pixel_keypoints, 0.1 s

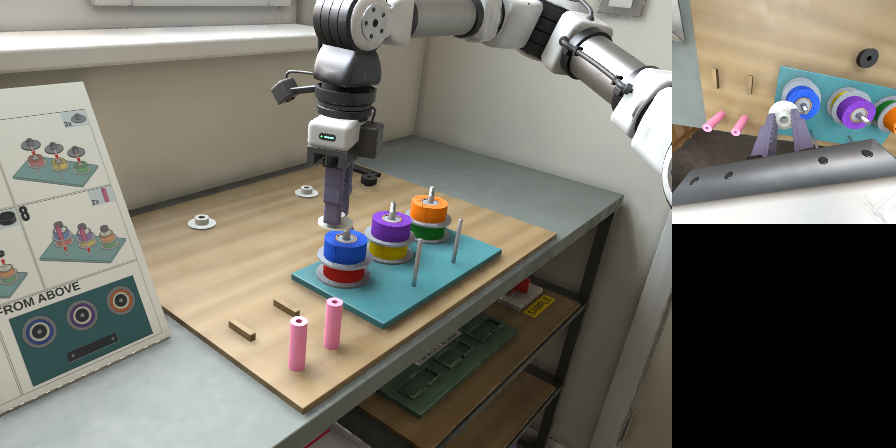R 1 -17 706, -7 91 41, 31 -37 87, 20. Base. Camera 404, 7 -91 -41

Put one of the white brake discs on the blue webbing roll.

R518322528506468532514455521 B500500500
